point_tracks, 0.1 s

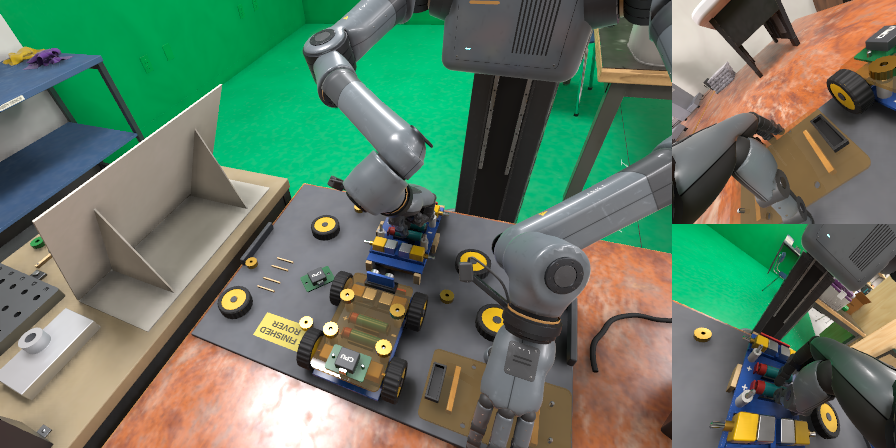R 141 7 733, 14 69 71, 68 -59 43, 0, tips 16 37 123, 24 55 124, 6 44 70, -13 41 63. L 218 255 523, 12 71 70, 41 -67 61, 96, tips 17 18 120, 29 -110 122, 6 -107 124, -18 -106 121. Camera 595, -12 -71 -69
0: (405.9, 180.0, 0.647)
1: (403.1, 229.4, 0.729)
2: (409.2, 223.4, 0.737)
3: (0.016, 0.037, 0.123)
4: (0.024, 0.055, 0.124)
5: (0.006, 0.044, 0.070)
6: (-0.013, 0.041, 0.063)
10: (506.5, 365.8, 0.439)
11: (494.9, 365.5, 0.559)
12: (482.3, 445.6, 0.487)
13: (0.017, 0.018, 0.120)
14: (0.029, -0.110, 0.122)
15: (0.006, -0.107, 0.124)
16: (-0.018, -0.106, 0.121)

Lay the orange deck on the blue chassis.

0: (396.8, 164.6, 0.626)
1: (395.5, 217.3, 0.707)
2: (402.8, 211.8, 0.714)
3: (0.016, 0.032, 0.123)
4: (0.025, 0.060, 0.124)
10: (510.7, 350.2, 0.419)
11: (499.9, 355.1, 0.537)
12: (483.3, 433.4, 0.469)
13: (0.018, 0.003, 0.124)
14: (0.029, -0.103, 0.125)
15: (0.006, -0.106, 0.125)
16: (-0.018, -0.102, 0.122)
